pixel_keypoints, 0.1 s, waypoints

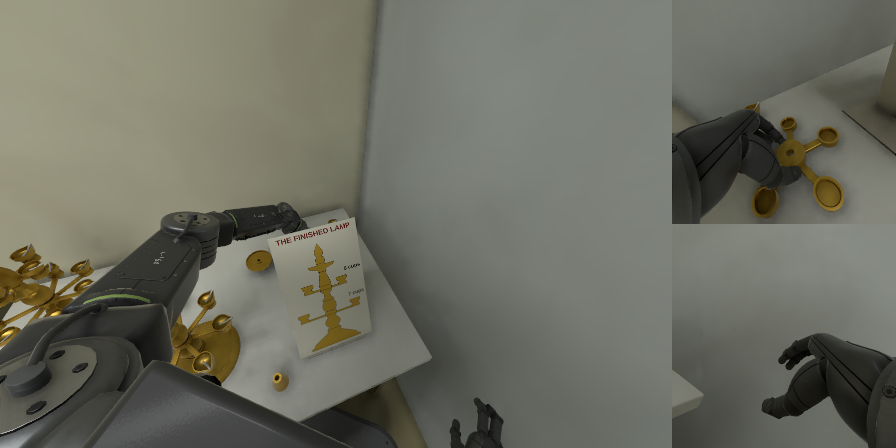R 249 360 418, 39 1 92, 60 -76 -25, 50, tips 13 8 105, 20 70 105, 5 70 105, -9 34 56, -18 33 50. L -53 111 784, 14 90 42, -92 27 -27, 18, tips 13 -19 104, 12 -62 105, 5 -38 53, -8 -35 47, -18 -35 43. Base. Camera 1372, 0 -70 -72

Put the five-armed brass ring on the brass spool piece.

R645874498616802500646769498t499499500i500500500m500500500r500500499l501500499 L477498494481546497487542492t503475492i504525492m500500500r500499499l500500500 B500500500
